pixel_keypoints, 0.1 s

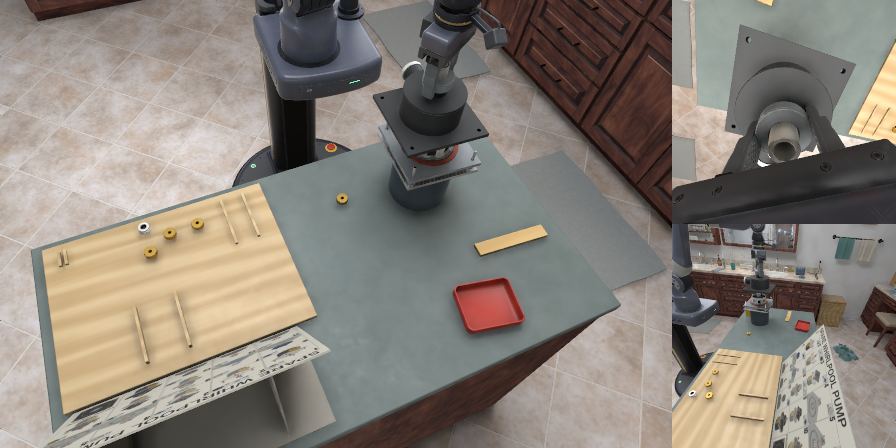R 178 -250 870, -3 55 83, -59 66 -46, 53. Base. Camera 1782, 3 -55 -83

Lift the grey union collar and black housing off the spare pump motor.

R595223453591300456571330460 B500500500
